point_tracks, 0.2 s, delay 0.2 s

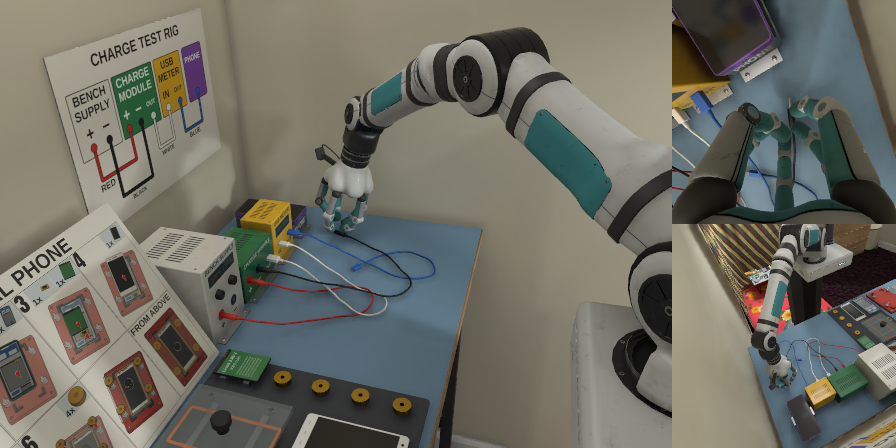R 3 -5 1238, -23 82 53, 95 30 -5, 10, tips 0 -1 126, 24 -7 147, 11 15 146, -10 15 145, -23 -8 146. Base. Camera 647, -4 -87 -50
0: (349.6, 173.1, 1.175)
1: (329.8, 218.7, 1.239)
2: (342.8, 222.8, 1.237)
3: (0.000, -0.001, 0.126)
4: (0.024, -0.007, 0.147)
5: (0.011, 0.015, 0.146)
6: (-0.010, 0.015, 0.145)
7: (-0.023, -0.008, 0.146)
base: (0.000, 0.000, 0.000)

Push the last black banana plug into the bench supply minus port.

0: (355.5, 170.2, 1.166)
1: (330.5, 213.3, 1.233)
2: (348.7, 220.4, 1.230)
3: (0.000, -0.019, 0.132)
4: (0.100, -0.032, 0.140)
5: (0.012, 0.017, 0.133)
6: (-0.012, 0.017, 0.133)
7: (-0.100, -0.032, 0.140)
